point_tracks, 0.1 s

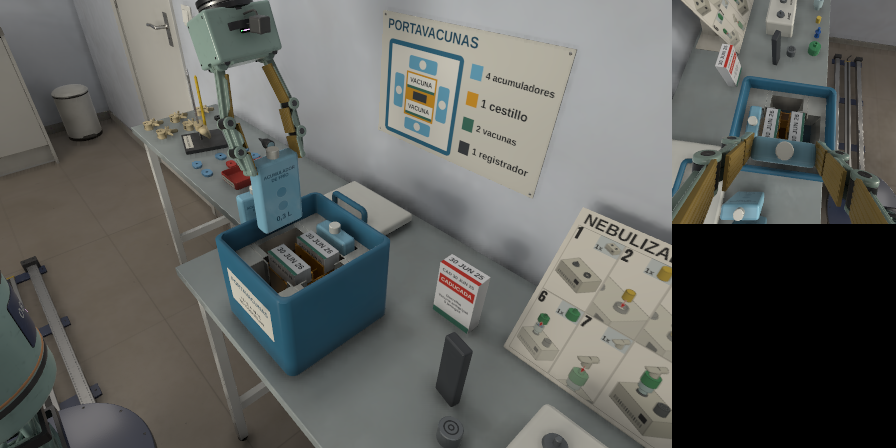R -114 -124 787, 26 91 32, -77 39 -51, 89. Camera 712, -2 -80 -59
0: (249.8, 85.3, 0.749)
1: (296.0, 144.1, 0.815)
2: (244.6, 163.2, 0.760)

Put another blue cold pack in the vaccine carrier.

0: (252.1, 101.5, 0.767)
1: (295.2, 158.5, 0.831)
2: (248.9, 176.7, 0.780)
